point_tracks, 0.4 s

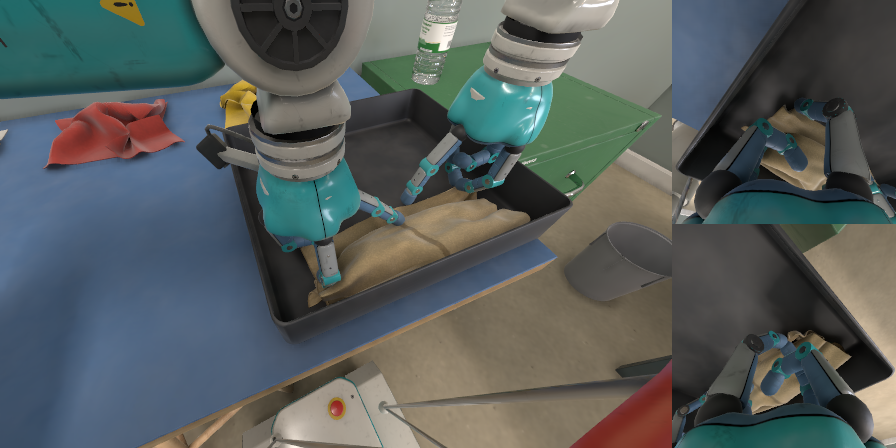R 154 -53 318, -1 61 79, 35 74 -57, 0, tips 0 -5 121, -17 0 79, 0 4 119, -73 0 123. L -22 31 277, 1 63 78, -36 -72 59, 36, tips 0 24 123, -17 0 79, 0 -25 123, -98 0 107. Base. Head -26 52. Camera 253, 0 -62 -78
0: (512.5, 78.1, 0.223)
1: (453.8, 175.3, 0.323)
2: (464.0, 185.6, 0.312)
3: (0.000, -0.005, 0.121)
4: (-0.017, 0.000, 0.079)
5: (0.000, 0.004, 0.119)
6: (-0.073, 0.000, 0.123)
10: (302.2, 161.5, 0.184)
11: (307.1, 232.2, 0.294)
12: (323.2, 273.1, 0.261)
13: (0.000, 0.024, 0.123)
14: (-0.017, 0.000, 0.079)
15: (0.000, -0.025, 0.123)
16: (-0.098, 0.000, 0.107)
base: (0.000, 0.000, 0.000)
head: (-0.450, 0.901)

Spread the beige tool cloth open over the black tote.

0: (512.4, 78.0, 0.223)
1: (453.8, 175.2, 0.323)
2: (463.9, 185.6, 0.312)
3: (0.000, 0.001, 0.118)
5: (0.000, -0.004, 0.114)
10: (301.9, 162.8, 0.185)
11: (311.4, 244.8, 0.284)
12: (317.1, 259.4, 0.272)
13: (0.000, -0.003, 0.121)
14: (-0.017, 0.000, 0.080)
15: (0.000, -0.011, 0.123)
16: (-0.098, 0.000, 0.106)
